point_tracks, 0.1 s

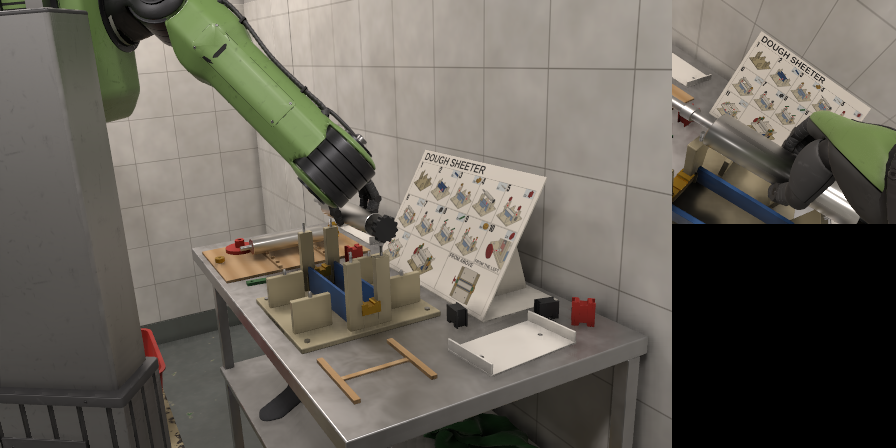R 30 -15 1225, 10 93 35, 89 -24 39, 33, tips 16 23 124, 21 71 125, 4 71 125, -12 73 121. Base. Camera 533, -6 -96 -28
0: (344.1, 157.8, 1.183)
1: (338.2, 218.8, 1.214)
2: (361.5, 212.5, 1.235)
3: (0.016, 0.023, 0.124)
4: (0.021, 0.071, 0.125)
5: (0.004, 0.071, 0.125)
6: (-0.012, 0.073, 0.121)
base: (0.000, 0.000, 0.000)

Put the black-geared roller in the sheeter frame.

0: (335.8, 161.3, 1.179)
1: (330.1, 221.4, 1.213)
2: (347.3, 217.8, 1.228)
3: (0.017, 0.056, 0.112)
4: (0.020, 0.052, 0.120)
5: (0.005, 0.059, 0.122)
6: (-0.012, 0.070, 0.120)
